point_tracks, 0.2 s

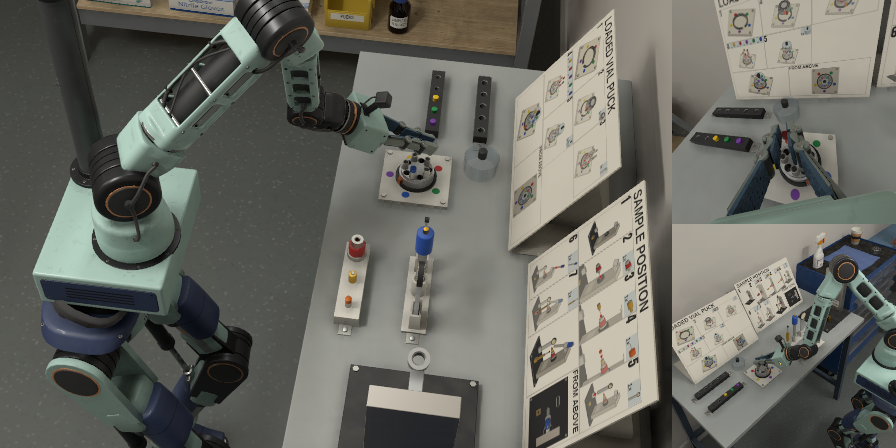R 172 -156 2003, 81 20 55, 23 76 -61, 11. Base. Camera 1536, 2 -64 -77
0: (375.3, 126.2, 1.937)
1: (421.9, 136.4, 2.013)
2: (426.4, 147.9, 1.994)
base: (0.000, 0.000, 0.000)

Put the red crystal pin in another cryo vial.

0: (375.2, 129.2, 1.939)
1: (422.6, 141.6, 2.011)
2: (425.5, 149.0, 1.999)
